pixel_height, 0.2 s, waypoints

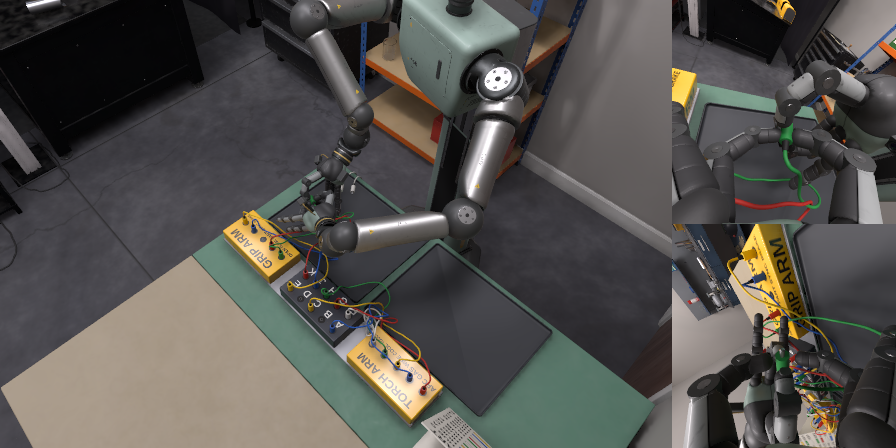R -92 1139 908, -58 52 -62, 56 81 16, 23, tips 0 -21 128, 23 103 129, 0 19 130, -23 102 129. L -88 1134 913, -29 37 88, 79 -43 44, 8, tips 0 16 129, 23 -103 128, 0 -10 131, -23 -104 128. Base. Camera 1271, -1 81 59, 100 1 0

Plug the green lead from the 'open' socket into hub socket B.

R310200135500500500499t500500500i500499501m500500500r500500500 L310199137500500500492t500491495i500500500m500515491r500500500 B500500500
